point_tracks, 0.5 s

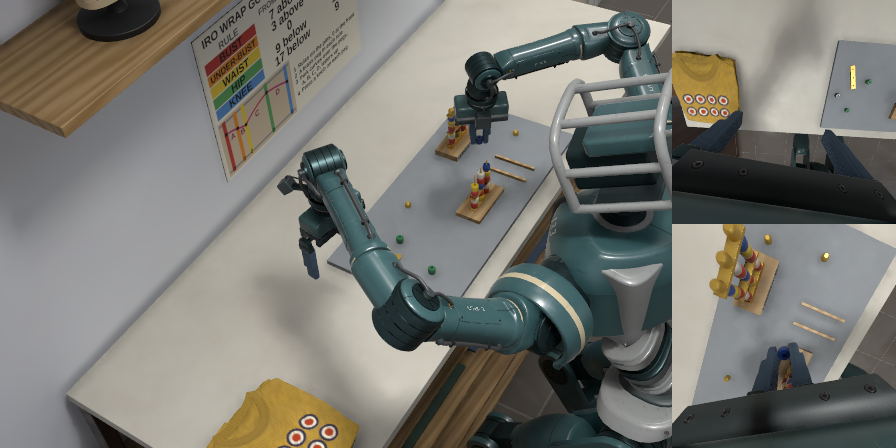R 319 -193 2018, 9 57 81, 99 -9 -5, 16. L 1 49 1624, 10 69 72, 68 -58 46, 110. Base. Camera 2289, -10 -69 -72
0: (480.3, 99.4, 1.920)
1: (470.1, 137.0, 2.019)
2: (486.4, 135.6, 2.017)
10: (328.5, 203.2, 1.538)
11: (359.7, 229.3, 1.654)
12: (310.5, 272.2, 1.594)
base: (0.000, 0.000, 0.000)

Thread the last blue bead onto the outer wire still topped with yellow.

0: (474.5, 111.5, 1.862)
1: (471.0, 148.3, 1.962)
2: (480.3, 149.8, 1.956)
